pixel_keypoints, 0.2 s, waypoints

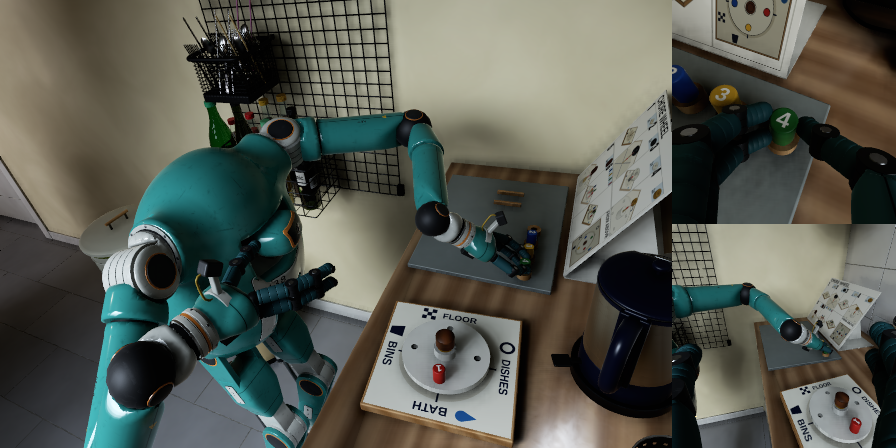R -70 55 663, 63 -48 61, 77 24 -59, 126, tips 0 -75 146, 12 74 147, -12 74 147. L 406 86 1012, 88 41 23, -7 61 -79, 17, tips 0 18 146, 12 -17 147, -12 -17 146. Base. Camera 777, -15 -79 -59

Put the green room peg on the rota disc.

R385631500 L639524500685562506683552494t500492496i500506498m500505499 B500500500
